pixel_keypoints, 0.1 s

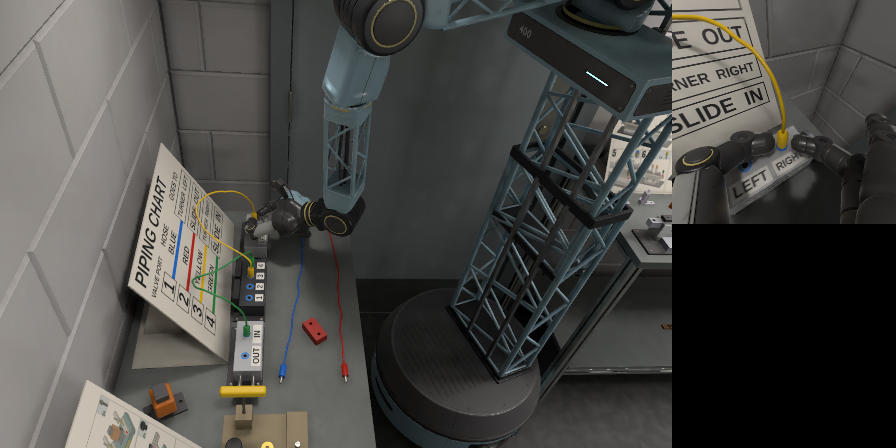R -208 -18 1295, -81 3 59, 47 -58 67, 18, tips 0 -23 158, 30 110 169, 0 19 160, -30 108 169. Camera 955, 9 -72 -68

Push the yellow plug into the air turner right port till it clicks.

R454484498414492500422481496t500502500i500513490m500501500r500514489
